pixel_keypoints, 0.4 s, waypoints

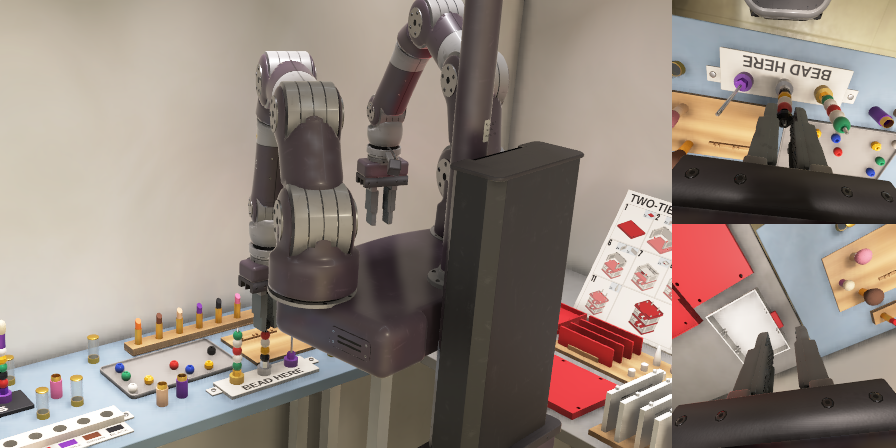R 89 -13 2075, -5 95 32, -93 8 -37, 26. L -129 180 1871, -5 94 33, -79 16 -60, 17. Base. Camera 902, 5 -94 -33

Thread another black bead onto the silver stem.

R546405500 L431556500422648501436643499
